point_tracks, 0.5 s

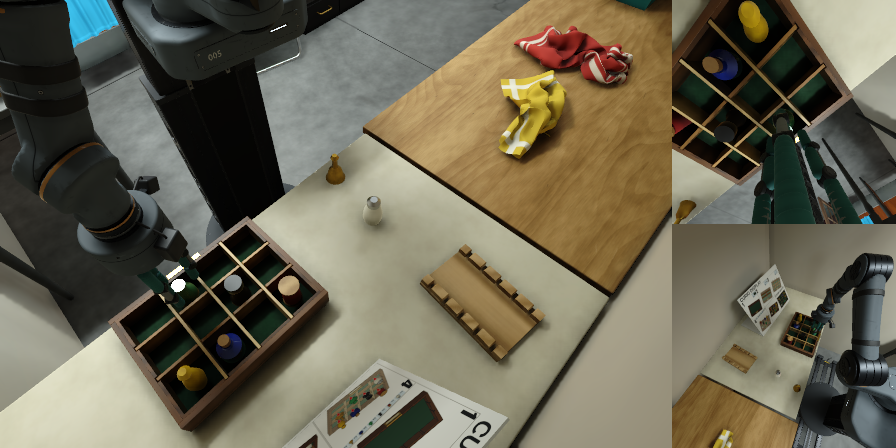R -268 102 653, 3 54 84, -71 60 -36, 45. Base. Camera 672, -3 -54 -84
0: (144.3, 249.2, 0.552)
1: (192.3, 270.8, 0.665)
2: (159.4, 296.1, 0.642)
base: (0.000, 0.000, 0.000)

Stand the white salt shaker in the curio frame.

0: (194.8, 213.7, 0.545)
1: (234.6, 241.7, 0.658)
2: (203.0, 266.2, 0.635)
